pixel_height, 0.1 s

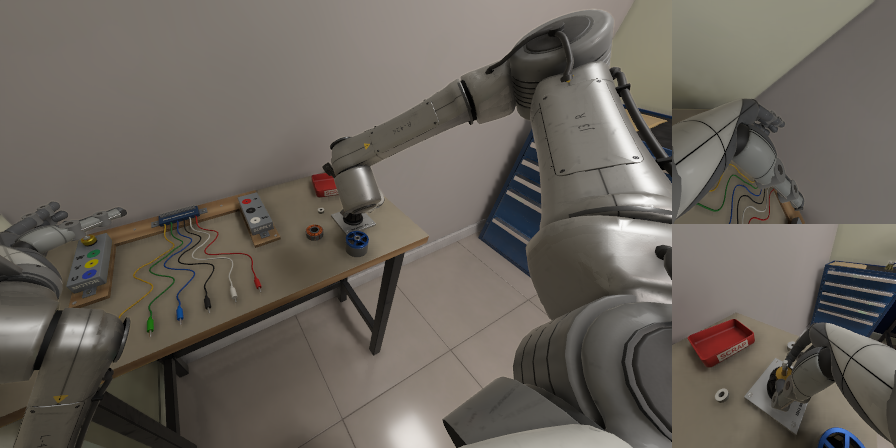R 47 464 591, -34 86 39, 76 0 65, 9, tips 17 33 122, 18 69 124, 7 48 69, -11 46 61. L -408 271 338, 15 9 98, 98 -15 -14, 104, tips 9 10 133, 25 -112 135, 7 -113 135, -11 -113 131. Base. Head -27 41. Camera 510, 0 66 75, 100 0 0

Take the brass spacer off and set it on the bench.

R352207049500500500491t500507498i501491497m500501499r500500499 L082211238500500500500 B500500500
